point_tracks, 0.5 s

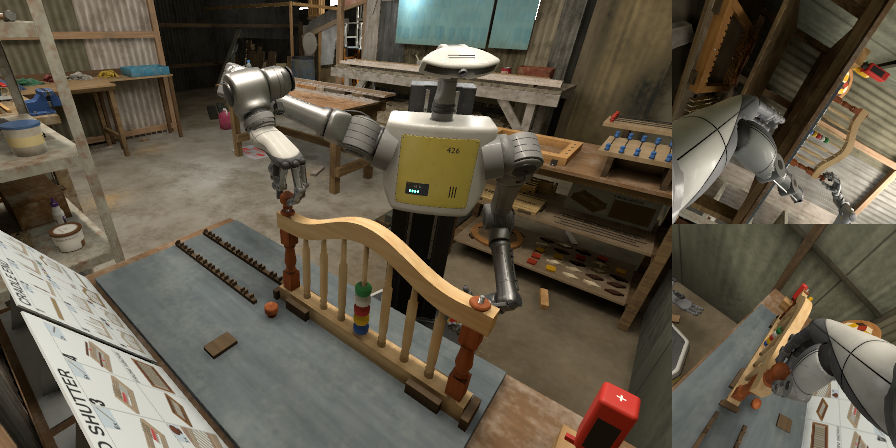R -106 -61 786, -5 88 47, 75 35 -56, 25, tips 15 29 134, 26 70 135, 7 69 135, -11 47 60. L 393 256 1111, -60 -58 -55, 39 -81 43, 104, tips 9 10 133, 25 -112 135, 6 -113 135, -11 -113 131. Base. Camera 1395, 2 -87 -49
0: (285.9, 140.4, 0.730)
1: (279.6, 191.7, 0.799)
2: (293.4, 198.0, 0.774)
3: (0.015, 0.029, 0.134)
4: (0.026, 0.070, 0.135)
5: (0.007, 0.069, 0.135)
6: (-0.011, 0.047, 0.060)
10: (477.5, 322.9, 1.177)
11: (467.5, 288.2, 1.138)
12: (457.8, 324.9, 1.084)
13: (0.009, 0.010, 0.133)
14: (0.025, -0.112, 0.135)
15: (0.006, -0.113, 0.135)
16: (-0.011, -0.113, 0.131)
base: (0.000, 0.000, 0.000)

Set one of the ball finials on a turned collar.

0: (285.8, 142.0, 0.731)
1: (281.7, 194.2, 0.796)
2: (291.0, 198.4, 0.780)
3: (0.014, 0.042, 0.131)
4: (0.025, 0.066, 0.133)
5: (0.006, 0.062, 0.133)
6: (-0.011, 0.046, 0.061)
10: (477.5, 322.9, 1.178)
11: (467.5, 288.2, 1.138)
12: (457.8, 324.8, 1.085)
